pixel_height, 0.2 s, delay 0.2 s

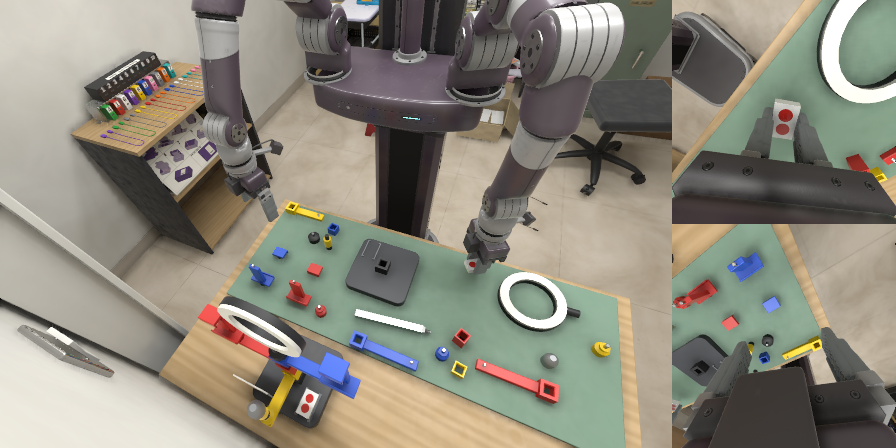R -252 568 528, 0 100 0, -72 0 69, 94. L 273 703 409, 0 100 -1, 13 -1 -99, 29. Base. Camera 765, -8 78 62, 99 11 0

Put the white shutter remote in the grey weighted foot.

R258204197 L447251068501564501490 B500500500
